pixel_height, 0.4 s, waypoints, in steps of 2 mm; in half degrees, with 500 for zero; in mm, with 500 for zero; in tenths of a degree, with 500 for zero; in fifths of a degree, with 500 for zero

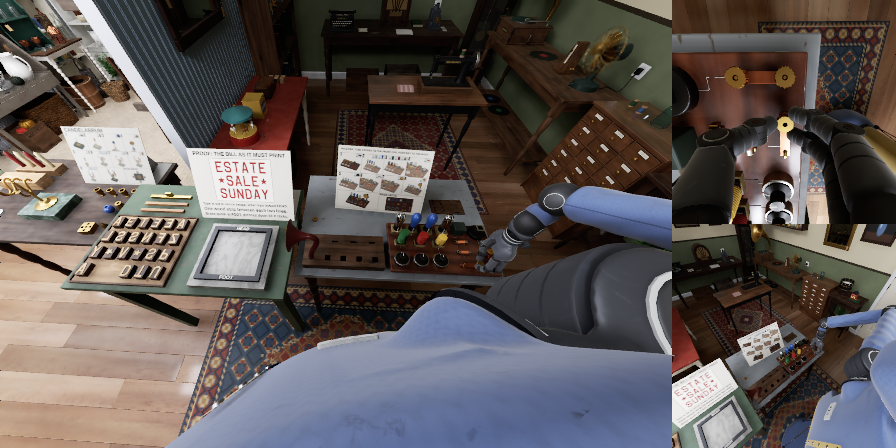R 567 805 387, -1 100 0, -12 0 -99, 12, tips 0 -20 176, 15 15 178, -15 15 178. Base. Head -20 54. Camera 875, 0 81 58, 100 1 0

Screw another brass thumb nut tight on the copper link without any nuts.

R481262035500592499488t500506498i500496499m500494498 B500500500
